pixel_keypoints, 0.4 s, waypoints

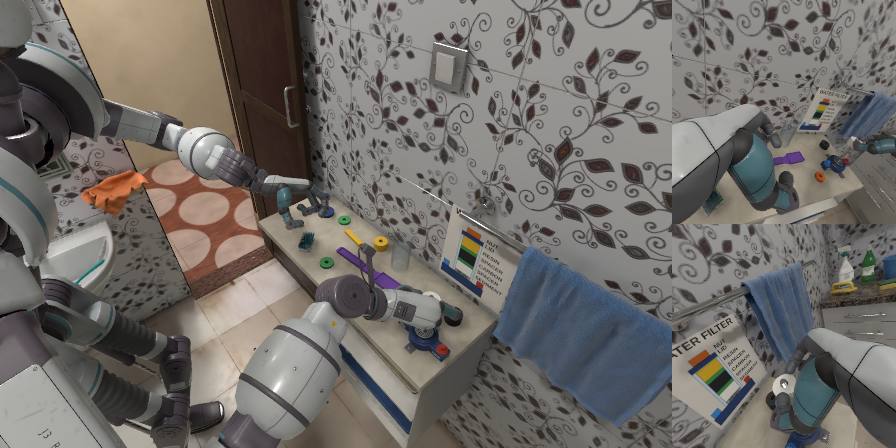R 216 174 852, 46 6 88, 82 35 -45, 22, tips 24 29 133, 25 86 136, 8 56 78. L -63 -4 1002, 46 88 -6, -81 40 -42, 28, tips 24 -25 134, 24 -92 135, 9 -55 92. Base. Camera 1616, -3 -75 -66

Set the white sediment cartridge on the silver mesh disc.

R575654561584636549595643558t500503498i501495498m500500500 L455438500467503498484490502t500500500i500500500m500500500 B500500500
